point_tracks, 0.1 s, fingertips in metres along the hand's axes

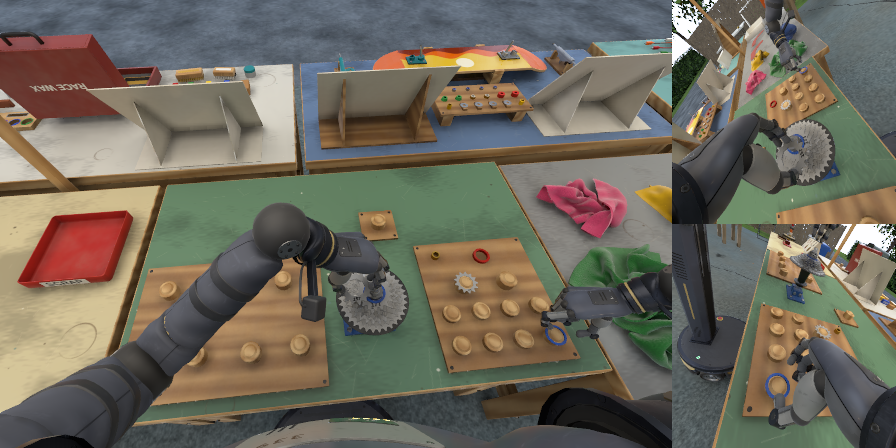R 495 238 663, -10 75 65, -97 -23 11, 30, tips 16 16 107, 16 78 108, 6 44 74, -10 40 66, -21 39 59. L 37 111 554, 1 57 82, -97 21 -14, 43, tips 15 -19 124, 24 -75 125, 6 -78 126, -11 -43 56, -22 -42 51. Base. Head -5 55. Camera 720, 0 -57 -82
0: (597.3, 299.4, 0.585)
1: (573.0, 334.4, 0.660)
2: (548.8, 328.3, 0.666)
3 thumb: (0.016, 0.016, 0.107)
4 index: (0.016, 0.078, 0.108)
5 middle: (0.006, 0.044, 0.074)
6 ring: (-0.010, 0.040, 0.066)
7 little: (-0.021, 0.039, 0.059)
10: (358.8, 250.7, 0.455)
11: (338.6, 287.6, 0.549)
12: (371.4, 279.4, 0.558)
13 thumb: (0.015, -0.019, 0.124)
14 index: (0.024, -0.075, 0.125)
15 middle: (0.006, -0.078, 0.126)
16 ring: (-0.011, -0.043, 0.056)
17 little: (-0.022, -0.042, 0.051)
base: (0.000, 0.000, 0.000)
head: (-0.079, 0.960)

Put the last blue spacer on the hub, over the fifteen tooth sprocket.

0: (597.5, 299.9, 0.584)
1: (573.3, 334.9, 0.659)
2: (549.1, 328.8, 0.665)
3 thumb: (0.016, 0.015, 0.108)
4 index: (0.016, 0.079, 0.108)
6 ring: (-0.010, 0.041, 0.065)
10: (375.2, 247.6, 0.459)
11: (357.0, 283.6, 0.554)
12: (381.6, 277.1, 0.560)
13 thumb: (0.016, -0.033, 0.122)
14 index: (0.023, -0.070, 0.124)
15 middle: (0.006, -0.070, 0.124)
